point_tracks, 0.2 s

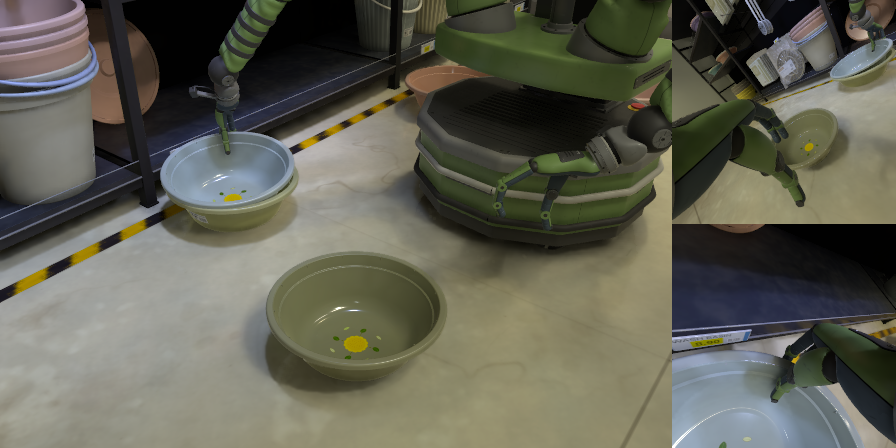R -307 -218 1809, 3 93 36, -12 -35 93, 5, tips 15 26 148, 23 47 144, 1 46 144. L 342 -14 1152, -33 80 50, 94 29 16, 80, tips 15 6 144, 23 -88 144, 6 -88 144. Camera 892, -1 -85 -52
0: (222.5, 103.9, 1.765)
1: (226.3, 147.3, 1.797)
2: (226.7, 145.2, 1.820)
3: (0.015, 0.026, 0.148)
4: (0.023, 0.047, 0.144)
5: (0.001, 0.046, 0.144)
10: (558.5, 158.6, 1.092)
11: (549.2, 223.2, 1.160)
12: (499.8, 206.9, 1.144)
13: (0.015, 0.006, 0.144)
14: (0.023, -0.088, 0.144)
15: (0.006, -0.088, 0.144)

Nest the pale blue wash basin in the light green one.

0: (222.4, 103.6, 1.762)
1: (226.4, 147.1, 1.797)
2: (226.8, 143.6, 1.827)
3: (0.016, 0.021, 0.148)
4: (0.023, 0.055, 0.143)
5: (0.000, 0.055, 0.143)
10: (558.4, 158.5, 1.092)
11: (549.1, 223.1, 1.160)
12: (499.7, 206.8, 1.144)
13: (0.015, 0.007, 0.144)
14: (0.023, -0.089, 0.144)
